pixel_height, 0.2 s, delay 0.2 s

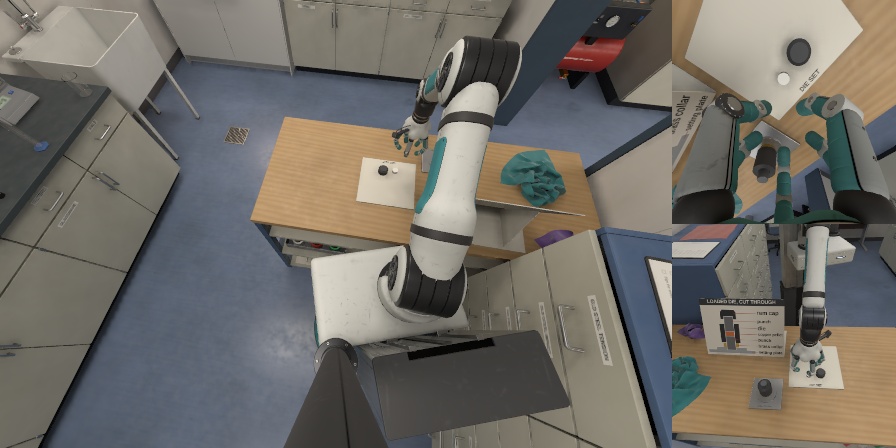R 300 784 683, 2 100 0, 42 -1 91, 58, tips 0 -37 147, 35 -12 147, 22 30 147, -22 30 146, -35 -11 147. Base. Camera 934, 0 92 40, 100 0 0

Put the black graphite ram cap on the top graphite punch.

R388156112500493502501t500501500i500500500m500500500r500500500l501500500 B500500500
